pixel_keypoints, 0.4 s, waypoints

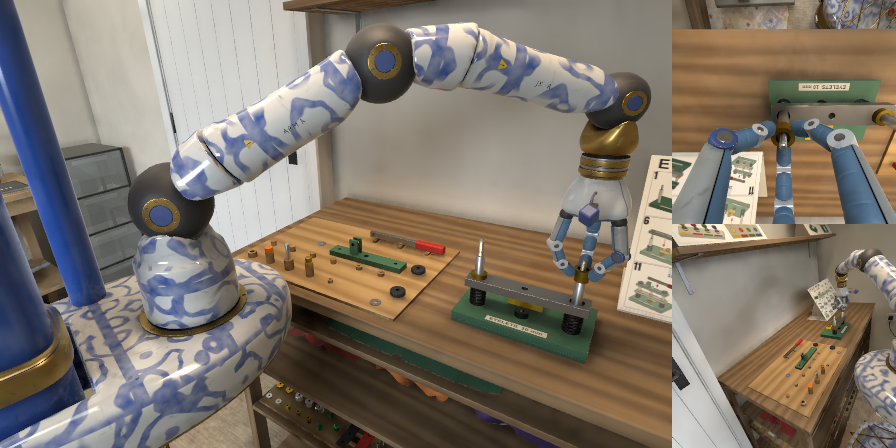R 390 68 630, 4 93 36, -39 -32 87, 22, tips 0 -19 147, 16 8 147, -17 9 146. Base. Camera 464, -6 -92 -38

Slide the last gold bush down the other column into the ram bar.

R758464507751576517735566496t500509497i492493495m508494496 B500500500
